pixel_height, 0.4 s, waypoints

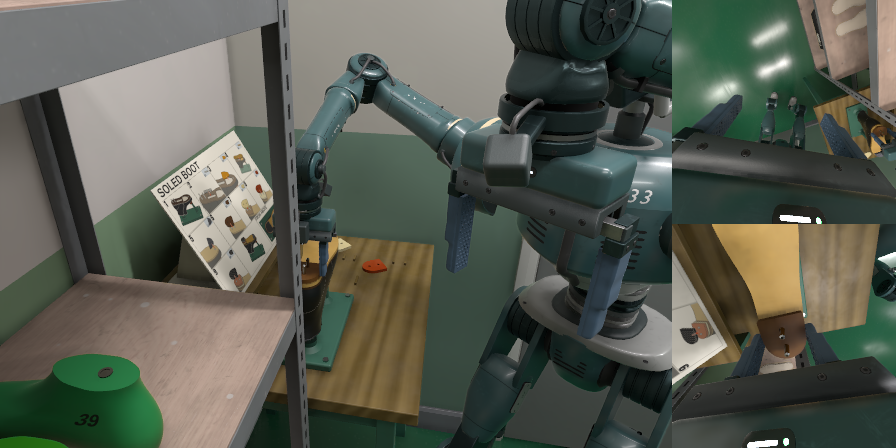R -63 519 833, 0 100 0, 98 0 -21, 57. L 147 233 343, 0 100 0, -66 0 75, 110. Base. Camera 730, 0 45 89, 100 1 0

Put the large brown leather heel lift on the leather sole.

R305267209500500500510 L518284498 B500500500
